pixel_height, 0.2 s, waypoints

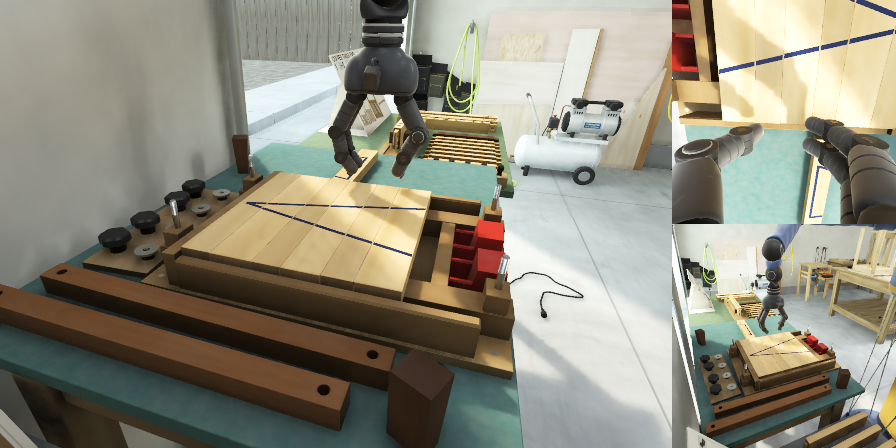R 68 209 618, 0 100 -1, -95 1 33, 53, tips 0 -39 177, 15 37 178, -15 37 178. Base. Camera 310, 0 46 89, 100 -1 0

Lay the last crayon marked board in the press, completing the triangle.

R366156091501499501499t500500500i500500500m500500500 B500500500
